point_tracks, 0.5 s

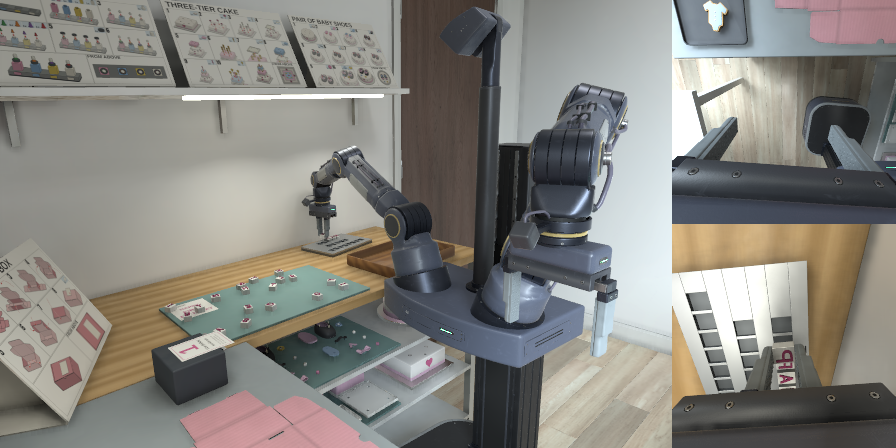R -51 39 1908, 4 97 23, -76 -13 64, 25. L 285 137 613, 4 97 24, -56 -17 81, 110. Base. Camera 1339, -4 -97 -23
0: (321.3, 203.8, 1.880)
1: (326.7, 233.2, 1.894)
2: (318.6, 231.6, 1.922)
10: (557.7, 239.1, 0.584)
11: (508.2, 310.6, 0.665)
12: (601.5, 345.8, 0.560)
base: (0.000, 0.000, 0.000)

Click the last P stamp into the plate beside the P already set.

0: (321.6, 207.4, 1.883)
1: (324.6, 236.3, 1.905)
2: (321.0, 235.6, 1.918)
10: (557.7, 239.1, 0.584)
11: (508.1, 310.6, 0.665)
12: (601.3, 345.8, 0.560)
